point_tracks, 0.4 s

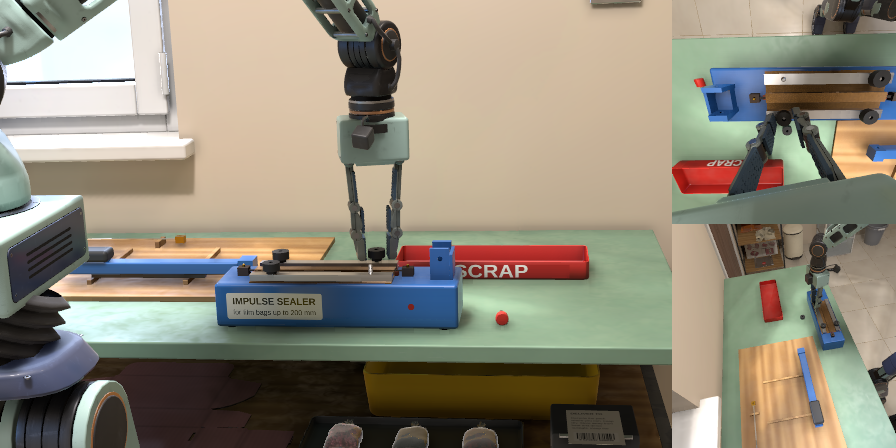R 57 28 1591, 4 97 24, -100 6 -7, 30. Base. Camera 504, -5 -97 -23
0: (372.4, 159.3, 1.563)
1: (392.7, 241.4, 1.593)
2: (357.7, 243.5, 1.590)
base: (0.000, 0.000, 0.000)

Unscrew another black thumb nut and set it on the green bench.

0: (372.9, 159.5, 1.562)
1: (387.7, 245.6, 1.572)
2: (362.9, 239.9, 1.608)
